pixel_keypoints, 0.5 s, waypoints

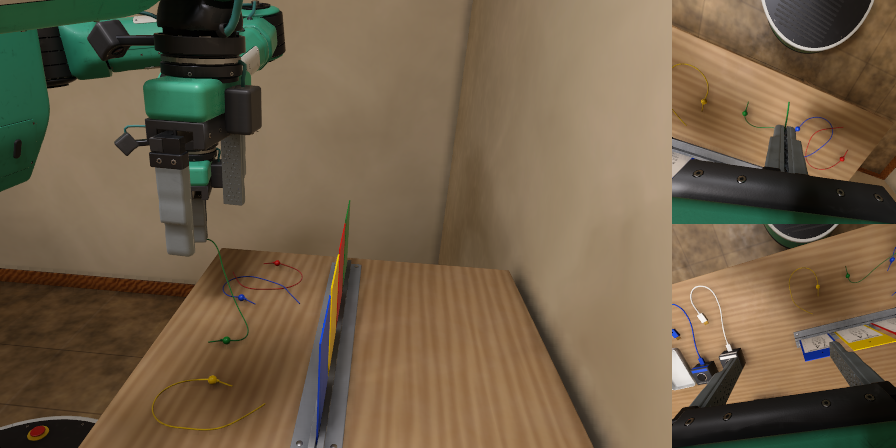R -113 -10 454, -4 92 38, 17 -37 91, 110. L -209 14 775, -4 92 38, -12 -38 92, 2. Camera 465, 4 -92 -38

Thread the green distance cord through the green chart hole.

R367277499342527499399449499 L369320478380438480367444479
